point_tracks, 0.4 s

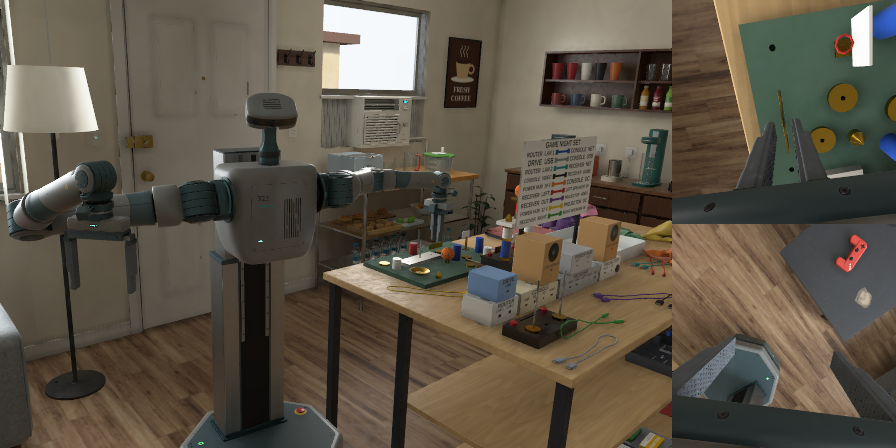R -548 145 1322, -3 97 24, -99 -6 10, 128. L 443 61 2477, -3 97 24, 64 20 -74, 21. Base. Camera 712, 3 -97 -24
0: (99.0, 235.5, 1.293)
1: (132.4, 286.8, 1.314)
2: (72.8, 282.4, 1.329)
10: (437.3, 210.3, 2.447)
11: (439.0, 237.8, 2.461)
12: (431.7, 235.7, 2.492)
base: (0.000, 0.000, 0.000)

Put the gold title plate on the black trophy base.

10: (436.8, 216.5, 2.455)
11: (438.5, 243.9, 2.469)
12: (431.3, 241.8, 2.499)
